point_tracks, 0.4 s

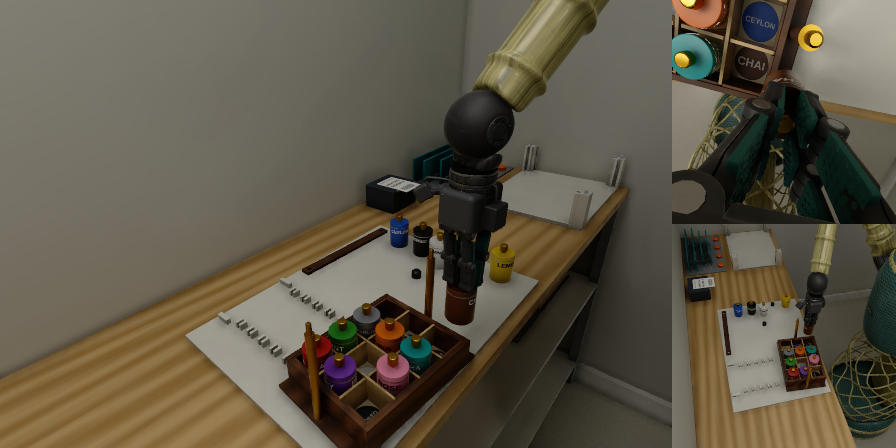R 198 77 630, 6 89 45, 76 -33 57, 11. Base. Camera 1390, -6 -89 -44
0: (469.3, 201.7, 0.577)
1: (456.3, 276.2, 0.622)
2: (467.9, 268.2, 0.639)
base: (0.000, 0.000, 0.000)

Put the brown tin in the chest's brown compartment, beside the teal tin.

0: (446.2, 212.7, 0.556)
1: (436.4, 287.6, 0.604)
2: (444.5, 282.1, 0.615)
